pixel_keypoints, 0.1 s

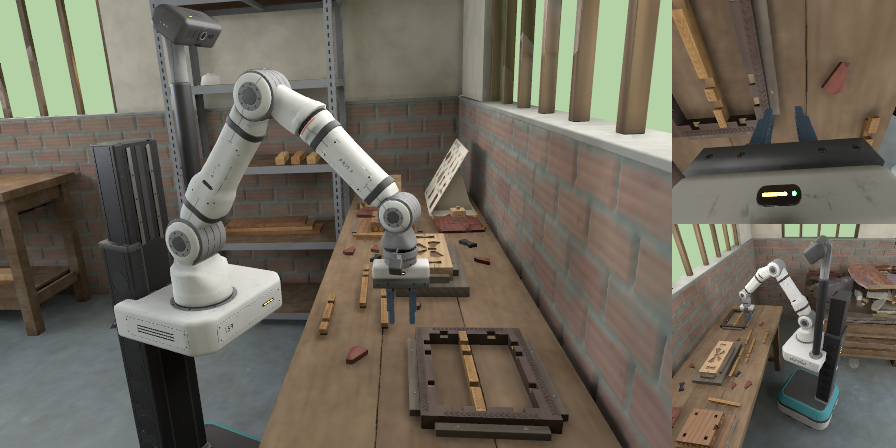R 136 192 1021, 6 96 27, -99 2 14, 30. Base. Camera 554, -5 -96 -28

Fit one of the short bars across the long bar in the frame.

R541547538555625537531625537 B500500500
